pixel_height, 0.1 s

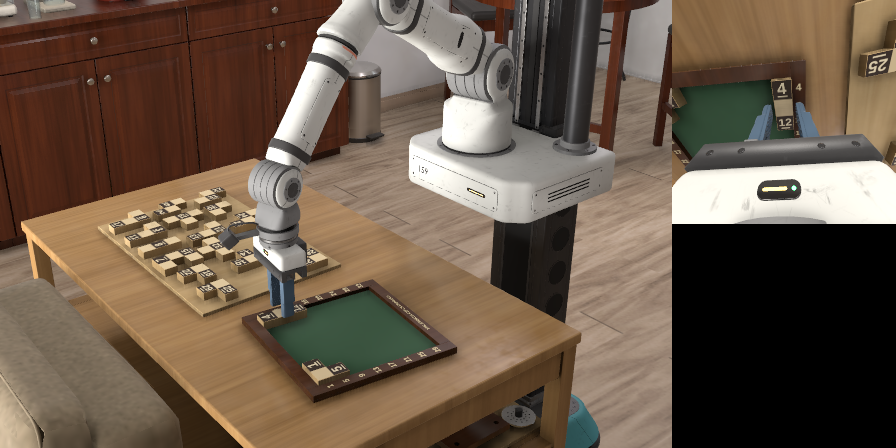R -106 797 1357, 0 100 0, -49 0 87, 33. Base. Camera 835, -1 43 90, 100 2 0

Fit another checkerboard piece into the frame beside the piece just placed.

R278294053500495500500 B500500500
